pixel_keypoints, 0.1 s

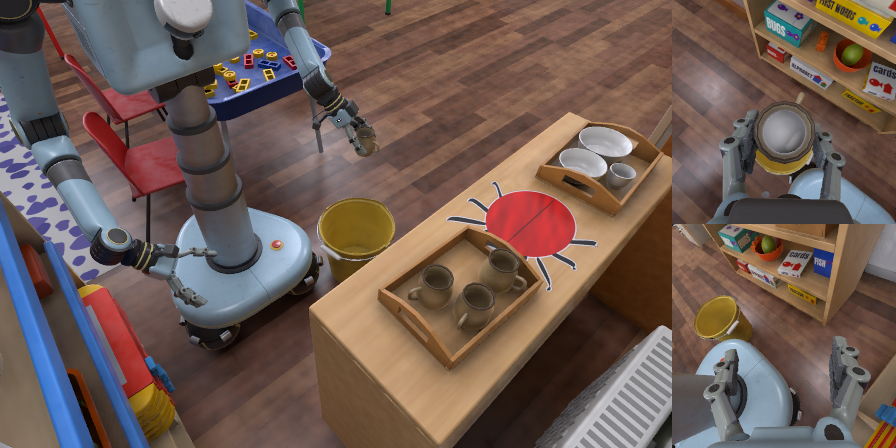R -306 133 1017, 76 38 53, -9 86 -49, 104. L 91 -238 1258, 61 64 47, -28 72 -63, 62. Camera 1416, -1 -66 -75

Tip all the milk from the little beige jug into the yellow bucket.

L499334528520388532525368523
